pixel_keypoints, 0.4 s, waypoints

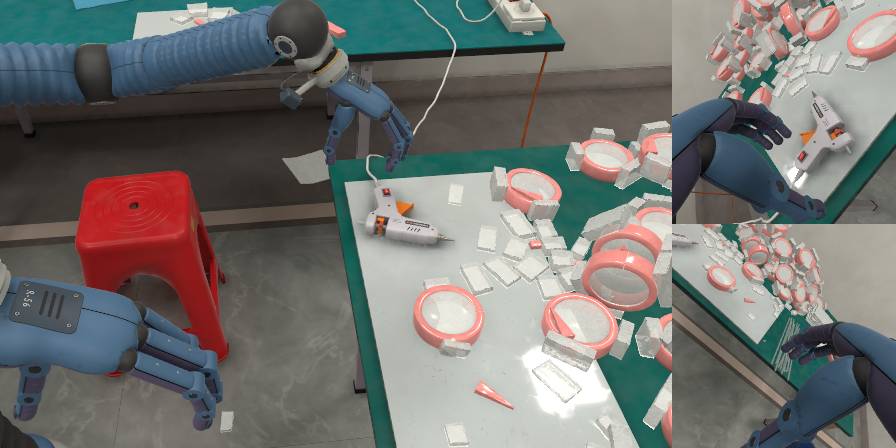R -178 141 502, -1 73 69, 99 -7 9, 116, tips 15 -27 139, 23 111 142, 6 111 142, -11 111 137. L 39 -106 1025, -2 72 69, -99 -9 7, 82, tips 15 5 144, 23 -90 142, 6 -92 142, -10 -94 137. Camera 742, 1 -73 -69

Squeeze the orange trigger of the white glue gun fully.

R237619499191774500364749499 L559349522523432524586444517t500505497i500498500m500500500r500500500
